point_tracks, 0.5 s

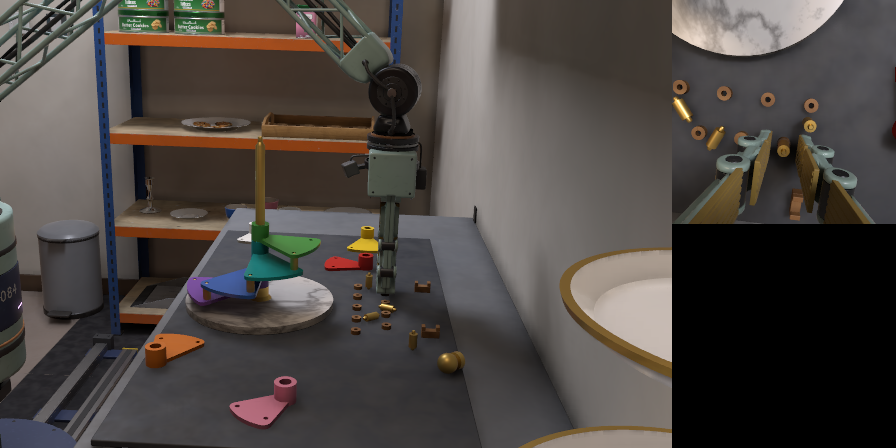R 91 96 1360, -3 96 28, 5 -28 96, 30. Base. Camera 1293, 3 -96 -28
0: (388.1, 212.5, 1.326)
1: (385.1, 280.6, 1.336)
2: (384.6, 271.0, 1.384)
base: (0.000, 0.000, 0.000)

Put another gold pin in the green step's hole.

0: (388.1, 212.6, 1.326)
1: (385.0, 277.7, 1.350)
2: (384.8, 273.9, 1.370)
